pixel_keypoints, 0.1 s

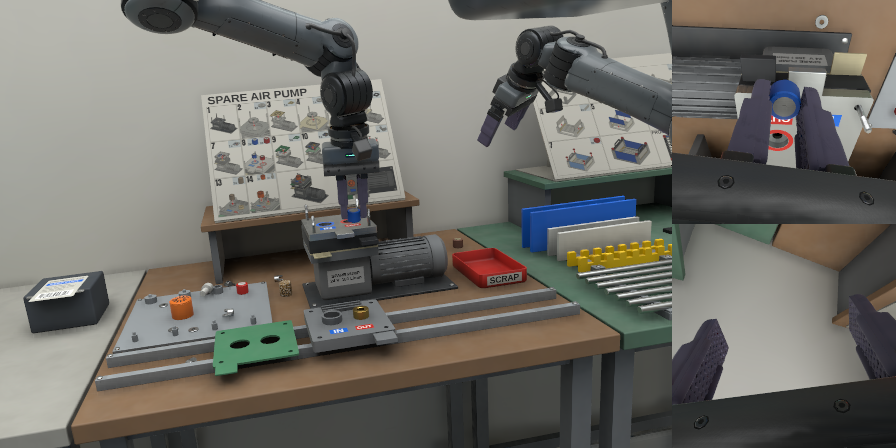R 356 -204 1224, -16 65 75, -73 44 -53, 94. L 32 -25 1002, 7 93 37, -100 8 0, 23. Base. Camera 1268, -9 -97 -24

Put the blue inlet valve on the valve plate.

R683291500 L491373548488470539507468536 B500500500
